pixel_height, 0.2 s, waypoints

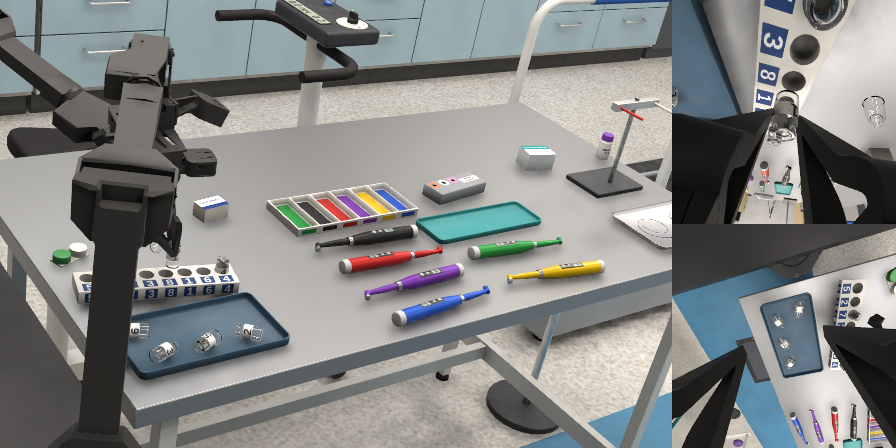R -148 673 1242, 1 100 -1, -56 2 83, 66. L -112 854 1436, 41 90 16, -37 0 93, 21. Camera 930, 8 47 88, 99 -17 0

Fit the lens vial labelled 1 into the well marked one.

R137197256500500500500 L180239086500499499495
